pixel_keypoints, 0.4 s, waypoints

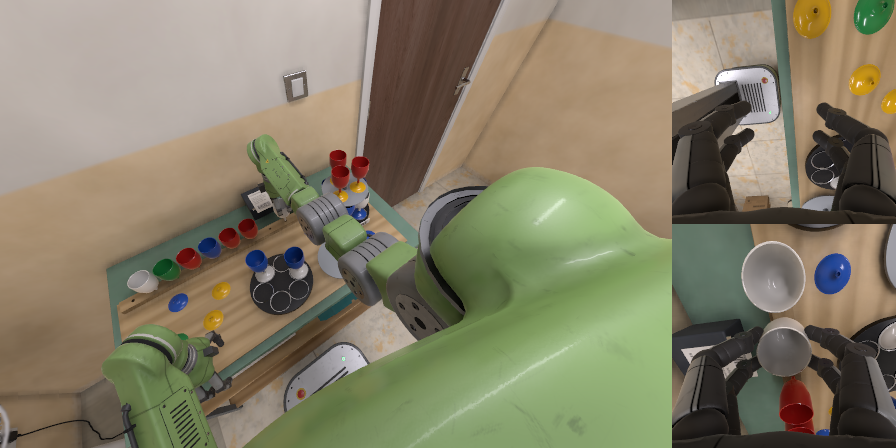R -212 -71 865, 0 57 82, 47 73 -50, 43, tips 18 -29 146, 18 30 146, -18 30 146, -18 -30 146. L -296 350 555, 0 57 82, -47 -73 50, 73, tips 18 44 147, 18 -44 146, -18 -45 147, -18 44 146. Base. Camera 1615, 0 -57 -82

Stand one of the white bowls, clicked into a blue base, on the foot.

R446442446451470449453484455t500514496i500479494m500480495r500521494 L355704500377679503384742496i500500500m500500500r500500500 B500500500
